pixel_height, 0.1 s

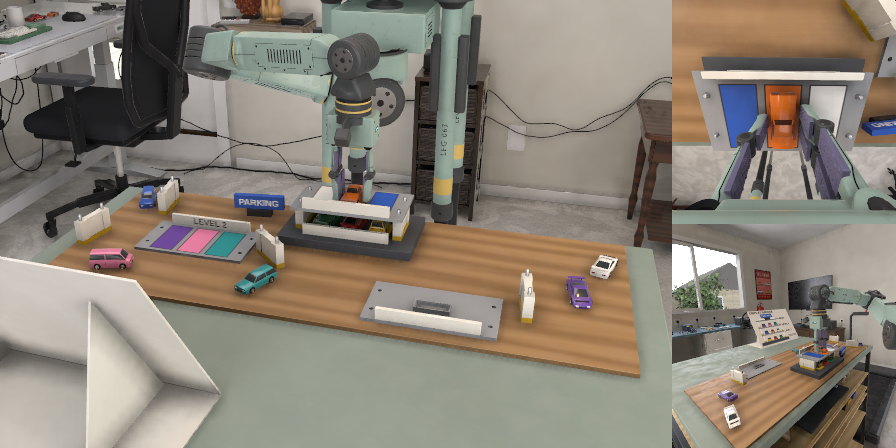R 27 545 1237, 0 100 1, -96 0 27, 39. Base. Camera 646, 0 45 90, 100 1 0

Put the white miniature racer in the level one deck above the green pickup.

R352180117500500500509 B500500500
